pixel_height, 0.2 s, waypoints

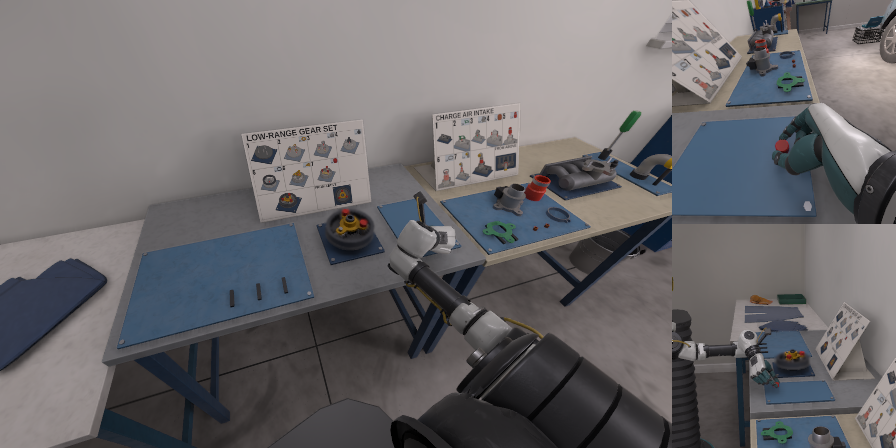R 298 604 584, 0 75 67, 100 0 0, 8, tips 15 30 124, 15 62 126, 6 44 65, -10 42 57, -21 41 52. Base. Head -33 43. Camera 640, 0 69 72, 100 0 0

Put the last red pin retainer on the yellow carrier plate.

R417226071500500500492t501507498i501493498m500500501r500500500l500500500 B500499500
